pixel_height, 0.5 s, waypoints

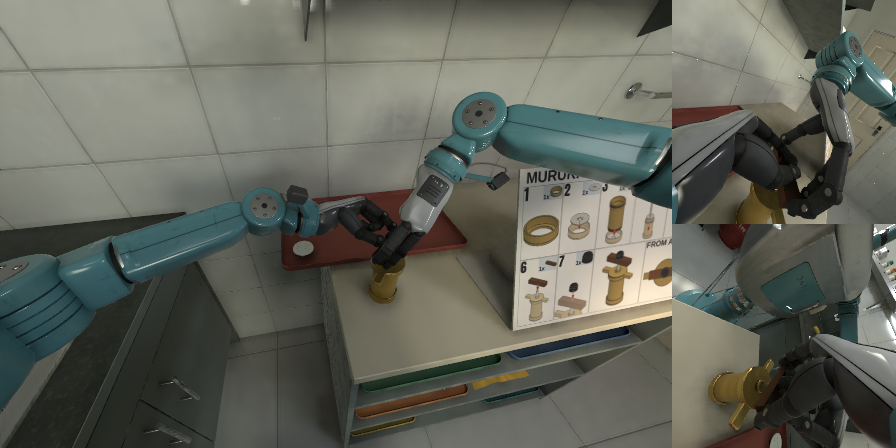R 104 305 310, -32 93 19, -51 0 -86, 80, tips 17 0 126, 24 91 128, 4 99 125. L 97 293 313, 82 35 -46, -49 1 -87, 8, tips 16 -30 124, 15 -62 125, 7 -44 63. Base. Head -10 40. Camera 456, 0 64 77, 100 0 0

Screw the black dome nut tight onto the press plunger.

R393242151500499500485t496530500i498496500m503477499 L390236163500512500492t504468486i506531485m500500500 B500500500
